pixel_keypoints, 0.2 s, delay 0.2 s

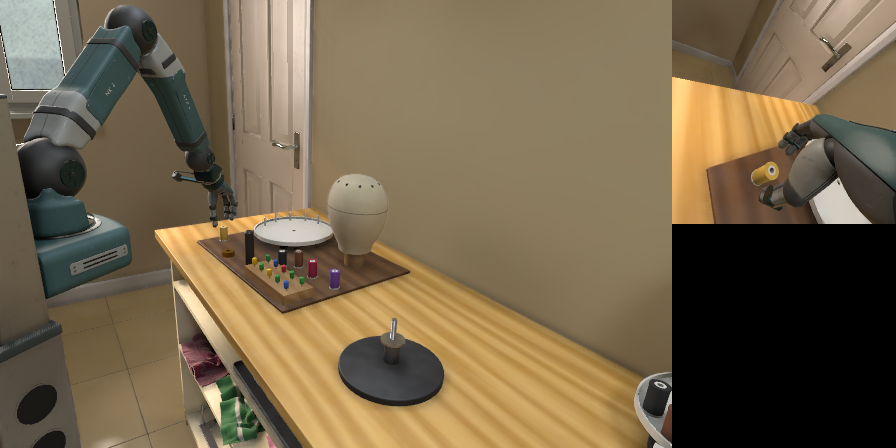R -347 -15 1371, -3 95 31, 33 -28 90, 60, tips 15 10 125, 24 84 125, 6 84 125. Camera 1308, 3 -95 -32

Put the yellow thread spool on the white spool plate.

R385449508381511512393501503t500507500i500492500m500492500
